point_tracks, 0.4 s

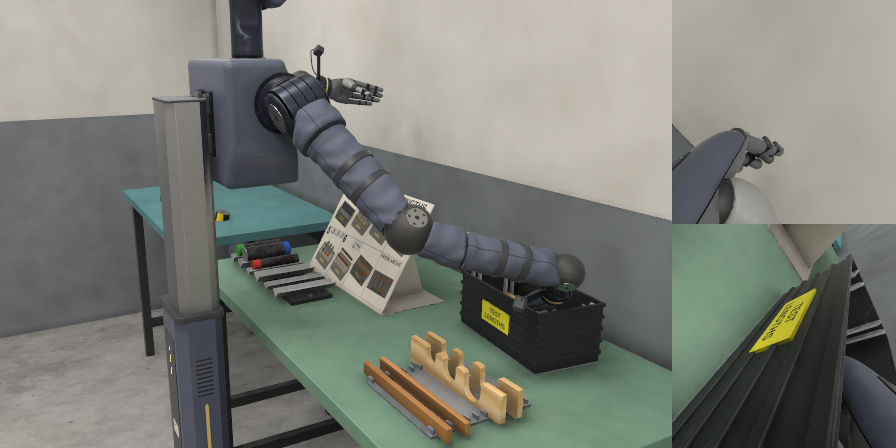R 440 244 1391, 31 88 36, -39 -23 89, 54, tips 16 11 125, 24 82 125, 6 77 125, -10 40 61, -22 40 55. L 114 -391 1940, 92 30 -23, -31 26 -92, 96, tips 15 12 123, 21 -106 124, 4 -106 125, -13 -107 122, -28 -104 102. Base. Camera 637, -1 -97 -26
0: (529.5, 289.9, 1.348)
1: (552.5, 343.9, 1.358)
2: (529.3, 330.5, 1.424)
3: (0.016, 0.011, 0.125)
4: (0.024, 0.082, 0.125)
5: (0.006, 0.077, 0.125)
6: (-0.010, 0.040, 0.061)
7: (-0.022, 0.040, 0.055)
10: (335.9, 81.7, 1.968)
11: (367.9, 93.4, 1.887)
12: (377.9, 90.5, 1.993)
13: (0.015, 0.012, 0.123)
14: (0.021, -0.106, 0.124)
15: (0.004, -0.106, 0.125)
16: (-0.013, -0.107, 0.122)
17: (-0.028, -0.104, 0.102)
base: (0.000, 0.000, 0.000)

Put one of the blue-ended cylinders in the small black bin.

0: (528.5, 276.7, 1.343)
1: (551.8, 331.4, 1.353)
2: (527.8, 318.1, 1.421)
3: (0.016, 0.013, 0.125)
4: (0.024, 0.081, 0.125)
5: (0.005, 0.087, 0.124)
6: (-0.010, 0.040, 0.064)
7: (-0.021, 0.039, 0.059)
10: (335.7, 81.7, 1.969)
11: (367.7, 93.3, 1.888)
12: (377.7, 90.5, 1.995)
